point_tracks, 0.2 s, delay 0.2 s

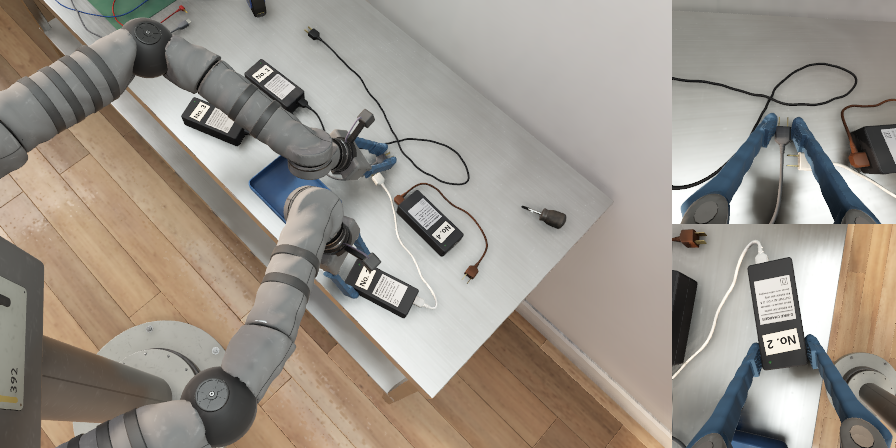R 45 103 1076, 33 49 81, -47 82 -31, 59. L 107 -149 1181, 62 -8 78, 49 82 -31, 20. Camera 1063, 3 -37 -93
0: (337.9, 247.2, 0.979)
1: (366.1, 257.7, 1.088)
2: (348.1, 291.2, 1.064)
10: (350.7, 154.1, 1.087)
11: (388.0, 162.5, 1.175)
12: (378.6, 148.3, 1.187)

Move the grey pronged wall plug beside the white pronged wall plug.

0: (337.6, 246.8, 0.980)
1: (368.7, 252.9, 1.092)
2: (345.3, 296.2, 1.060)
10: (350.5, 154.9, 1.090)
11: (389.0, 165.3, 1.175)
12: (377.1, 147.2, 1.191)
